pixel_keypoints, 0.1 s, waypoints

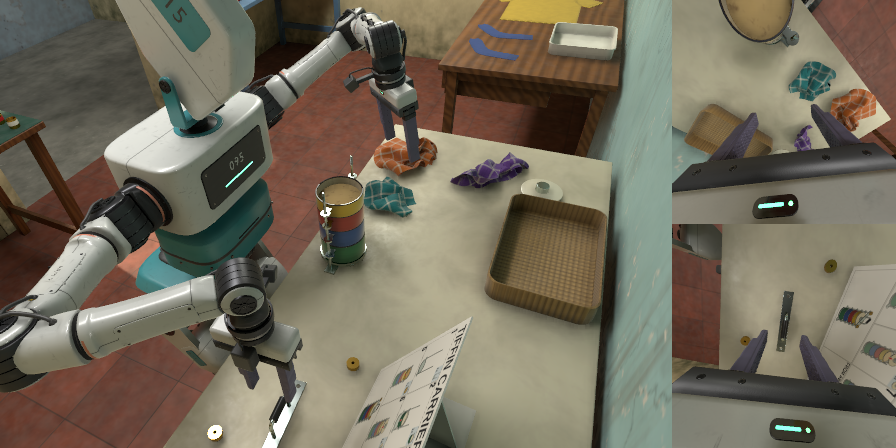R -110 276 794, 7 74 66, 93 20 -31, 60. L 154 -186 1094, 23 68 70, -41 -58 70, 99. Base. Camera 855, -6 -75 -66

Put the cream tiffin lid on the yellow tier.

R422680500 L577317530578362525599395529 B500500500
